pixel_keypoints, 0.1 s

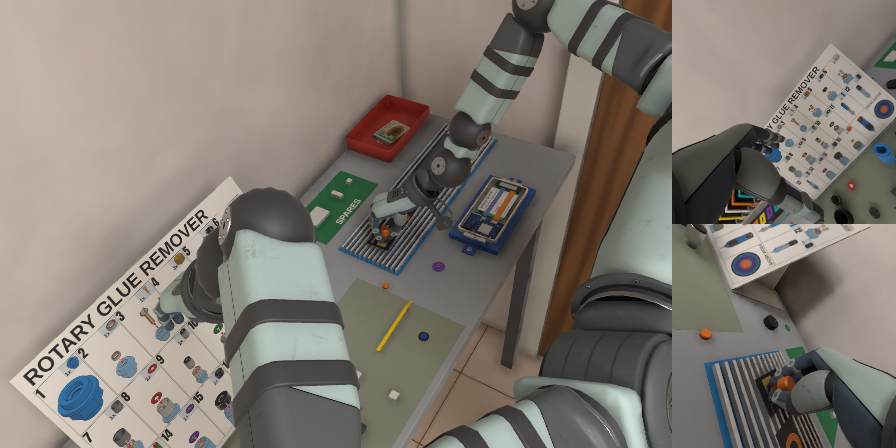R 96 21 1163, -1 68 74, -99 -11 9, 0, tips 11 34 104, 21 47 105, 6 41 104, -8 36 47. L -135 116 678, 11 70 71, 83 32 -45, 81, tips 13 10 103, 18 -89 104, 3 -89 105, -11 -90 102. Base. Camera 879, -11 -69 -71

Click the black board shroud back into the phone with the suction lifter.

R553451504554519504544517504t502508498i498494498m499497498r500500500 L348548501 B500500500
